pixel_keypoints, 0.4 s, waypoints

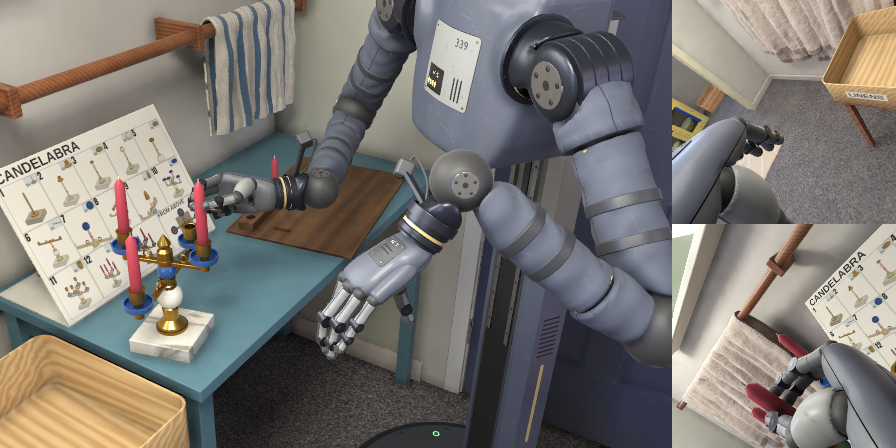R -223 -34 1234, -55 39 -74, -83 -32 45, 12, tips 17 34 124, 25 61 126, 6 61 126, -10 43 56, -22 42 51. L 39 131 926, -2 87 49, 92 -18 36, 96, tips 15 12 123, 21 -105 124, 4 -107 125, -13 -107 122, -28 -104 102. Base. Camera 882, 3 -87 -49

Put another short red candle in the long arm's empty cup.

R412425496371463498362458494t503523491i497487495m500487493r500500500l501499500 L535532500t500500500i500500500m500501499 B500500500
